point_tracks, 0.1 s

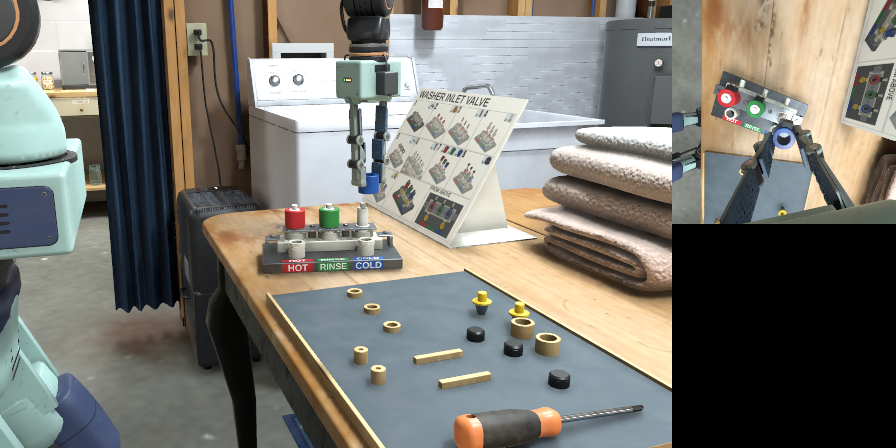R 55 -88 1124, 1 97 25, 73 -18 66, 34. Camera 1112, 0 -97 -25
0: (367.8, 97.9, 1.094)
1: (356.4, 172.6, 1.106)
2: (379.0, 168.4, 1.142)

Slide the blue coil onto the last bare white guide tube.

0: (362.5, 103.0, 1.107)
1: (350.9, 176.4, 1.124)
2: (374.3, 172.6, 1.153)
